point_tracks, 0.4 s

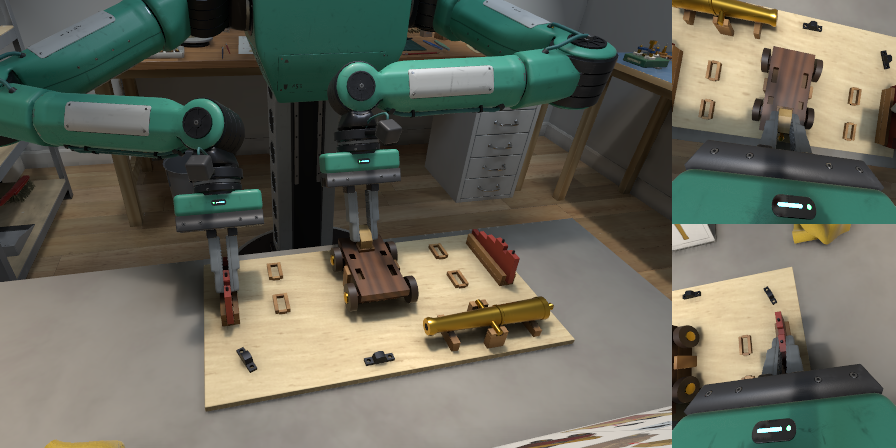R -146 79 604, 10 99 -2, -97 10 -23, 7. L 42 13 679, 7 99 14, -97 10 -22, 17. Base. Camera 462, 5 -82 -57
0: (217.3, 193.0, 0.606)
1: (236.5, 280.5, 0.607)
2: (215.5, 283.0, 0.600)
10: (357.5, 151.2, 0.662)
11: (350.8, 232.6, 0.675)
12: (374.0, 230.0, 0.684)
base: (0.000, 0.000, 0.000)

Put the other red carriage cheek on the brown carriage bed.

0: (217.4, 193.1, 0.606)
1: (233.7, 280.9, 0.606)
2: (218.4, 282.7, 0.601)
10: (357.0, 152.4, 0.662)
11: (345.5, 234.2, 0.675)
12: (378.2, 230.6, 0.686)
base: (0.000, 0.000, -0.001)
